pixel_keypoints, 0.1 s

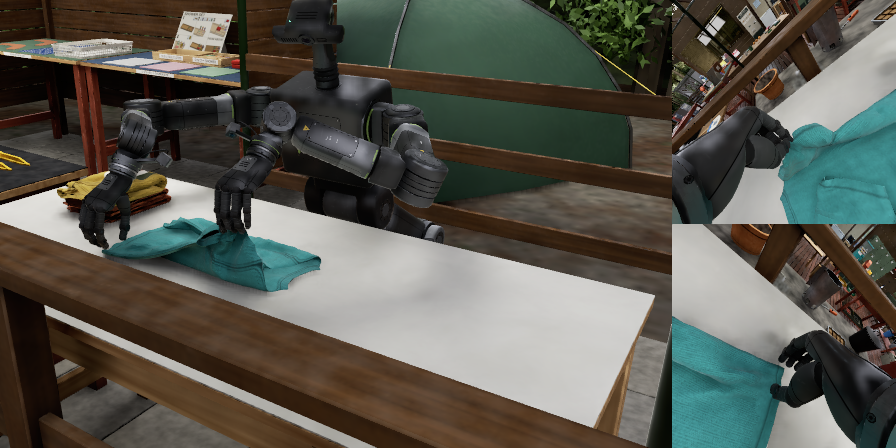R -477 31 1456, -1 93 36, -55 30 -78, 36, tips 15 21 124, 21 72 125, 4 72 125, -13 73 122, -28 75 109. L -201 3 1312, -9 97 24, 54 -15 83, 0, tips 18 -54 119, 23 -60 127, 4 -51 123, -13 -49 122, -27 -50 110. Base. Camera 600, 1 -93 -36

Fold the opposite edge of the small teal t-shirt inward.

R271445501289518503266532499t500497500i500502500m500502500r501502500l500502500 L399409500t502480488i496527488m501507496r500500500l500500500 B500500500
